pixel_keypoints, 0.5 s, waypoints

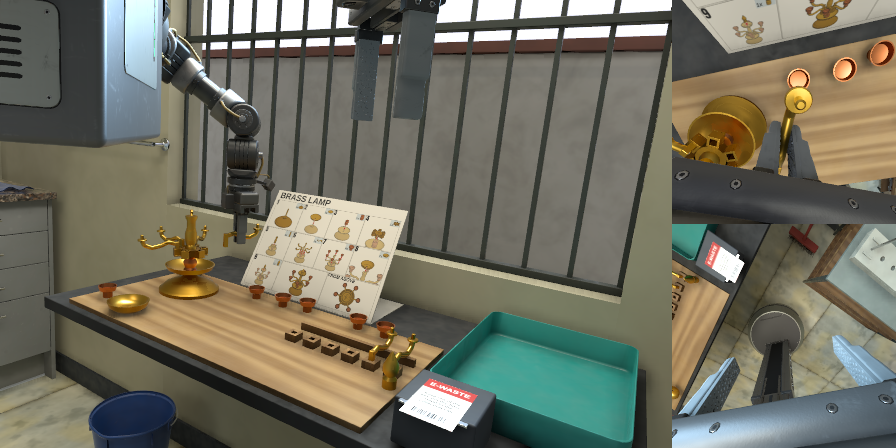R 40 -102 414, -8 98 18, 23 20 -95, 110. L -240 36 1197, -8 98 19, 54 20 -82, 10. Camera 437, 8 -98 -18

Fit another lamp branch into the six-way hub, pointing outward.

R560118500524326500573317500 L385440545385509548382507541
